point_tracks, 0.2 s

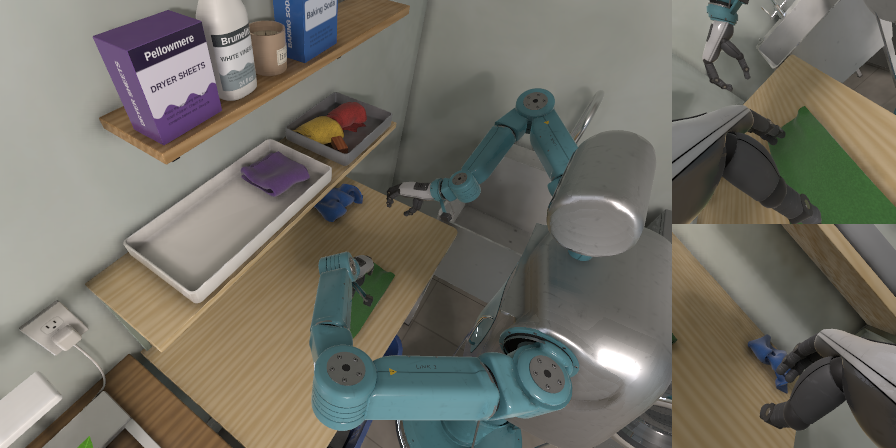R 196 -50 1134, -28 49 82, -85 -53 3, 42, tips 15 18 124, 21 76 125, 4 76 125. L 61 166 991, -6 65 76, -53 62 -57, 95, tips 15 8 124, 21 -102 126, 4 -102 125. Base. Camera 1787, 3 -66 -75
0: (415.8, 184.6, 1.035)
1: (406.4, 212.3, 1.133)
2: (389.3, 201.6, 1.135)
3: (0.015, 0.018, 0.124)
4: (0.021, 0.076, 0.125)
5: (0.004, 0.076, 0.125)
10: (362.5, 258.6, 0.900)
11: (346.6, 299.6, 0.958)
12: (367.8, 269.1, 1.024)
13: (0.015, 0.008, 0.124)
14: (0.021, -0.102, 0.126)
15: (0.004, -0.102, 0.125)
base: (0.000, 0.000, 0.000)

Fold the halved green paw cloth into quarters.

0: (416.0, 184.5, 1.035)
1: (406.5, 212.3, 1.133)
2: (389.4, 201.6, 1.134)
4: (0.021, 0.075, 0.125)
10: (362.7, 259.1, 0.903)
11: (346.7, 299.9, 0.961)
12: (368.1, 269.6, 1.027)
13: (0.015, 0.008, 0.125)
